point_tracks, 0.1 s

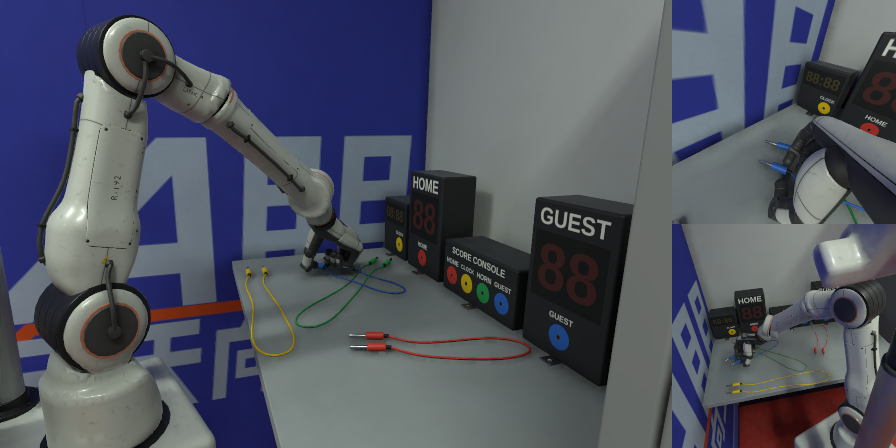R -39 114 1122, -29 81 51, 74 -14 65, 12, tips 25 43 154, 24 90 157, 9 62 105, -14 57 94, -30 55 85. Base. Camera 363, 0 -98 -22
0: (333.3, 229.8, 1.061)
1: (314.8, 268.5, 1.111)
2: (324.4, 265.9, 1.132)
3: (0.025, 0.043, 0.154)
4: (0.024, 0.090, 0.157)
5: (0.009, 0.062, 0.105)
6: (-0.014, 0.057, 0.094)
7: (-0.030, 0.055, 0.085)
base: (0.000, 0.000, 0.000)

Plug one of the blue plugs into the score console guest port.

0: (330.4, 231.2, 1.053)
1: (311.1, 270.5, 1.100)
2: (320.3, 267.7, 1.123)
3: (0.024, 0.043, 0.154)
4: (0.024, 0.090, 0.156)
6: (-0.015, 0.057, 0.094)
